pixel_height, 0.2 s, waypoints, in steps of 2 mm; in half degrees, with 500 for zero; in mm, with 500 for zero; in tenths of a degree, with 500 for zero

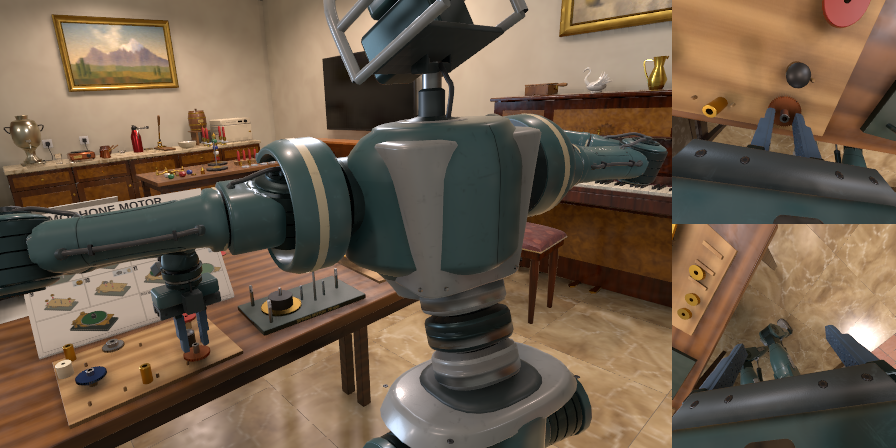R 358 297 1025, 0 100 -1, 100 0 -5, 110. L -297 427 722, 0 100 0, 80 0 61, 26. Base. Camera 1272, -2 28 96, 100 6 0

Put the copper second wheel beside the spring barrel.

R487213487500499500500 L195344418501500500500 B499500500
